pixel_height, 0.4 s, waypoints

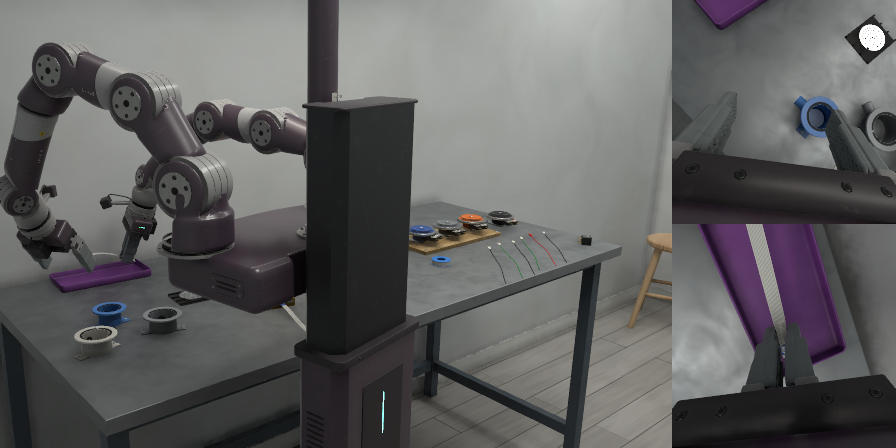R -531 560 1732, -35 94 5, -43 -21 88, 10. L -560 473 1413, 14 79 60, 98 -2 -21, 94. Base. Camera 615, 0 26 97, 100 -2 0

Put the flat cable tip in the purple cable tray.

R119265030504503494497 L067262142500500500500 B500500500
